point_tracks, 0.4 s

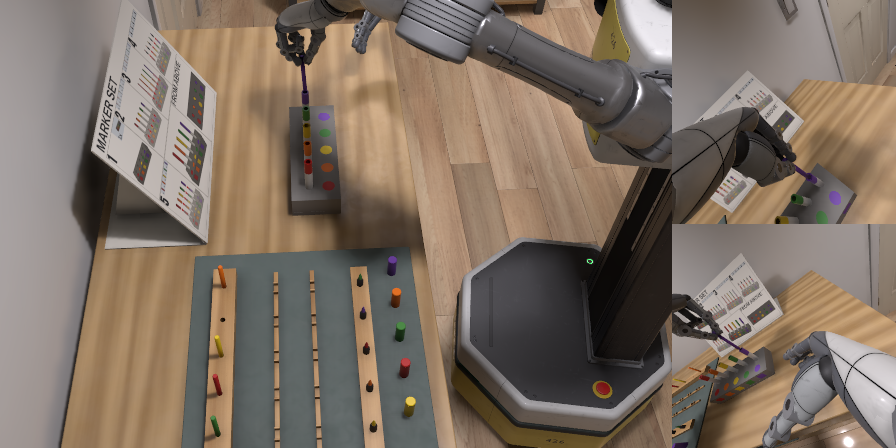R 101 -386 1588, -10 97 -22, -88 2 47, 104, tips 9 -10 133, 25 112 135, 6 113 135, -11 113 131. L -64 -321 1452, 0 62 78, 95 25 -20, 0, tips 17 -42 134, 26 -56 136, 7 -57 136, -11 -44 65. Base. Camera 1145, 0 -62 -78
0: (387.7, -12.4, 1.615)
1: (410.3, 35.0, 1.560)
2: (356.5, 42.8, 1.617)
3: (0.009, -0.010, 0.133)
4: (0.025, 0.112, 0.135)
5: (0.006, 0.113, 0.135)
6: (-0.011, 0.113, 0.131)
10: (299.5, 2.7, 1.358)
11: (306.7, 57.0, 1.450)
12: (296.9, 54.8, 1.454)
13: (0.017, -0.042, 0.134)
14: (0.026, -0.056, 0.136)
15: (0.007, -0.057, 0.136)
16: (-0.011, -0.044, 0.065)
base: (0.000, 0.000, 0.000)

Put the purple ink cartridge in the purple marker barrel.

0: (387.6, -12.4, 1.615)
1: (410.2, 35.1, 1.560)
2: (356.4, 42.8, 1.617)
5: (0.007, 0.113, 0.135)
10: (299.4, 7.6, 1.366)
11: (306.5, 61.2, 1.458)
12: (296.8, 59.0, 1.462)
13: (0.017, -0.046, 0.133)
14: (0.025, -0.054, 0.135)
15: (0.007, -0.055, 0.134)
16: (-0.011, -0.045, 0.066)
